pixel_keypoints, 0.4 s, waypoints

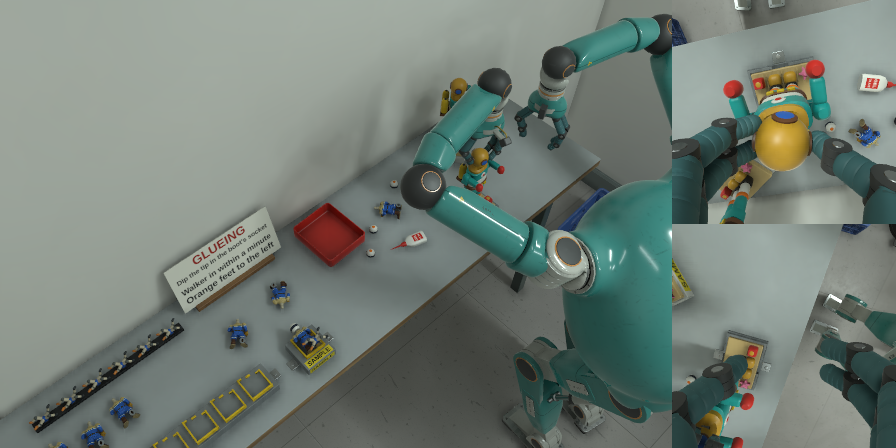R 503 -217 1695, 4 60 80, 87 37 -32, 58, tips 0 -38 146, 12 37 146, -12 37 147. L 354 -168 1679, 3 58 81, -90 38 -23, 36, tips 0 27 145, 12 -25 147, -12 -26 147. Base. Camera 1475, -3 -60 -80

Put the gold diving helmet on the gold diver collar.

R710315500683360501716377499t500500500i500500500m500500500 L648347505633401506649397500t500482494i500514496m500515496 B500500500
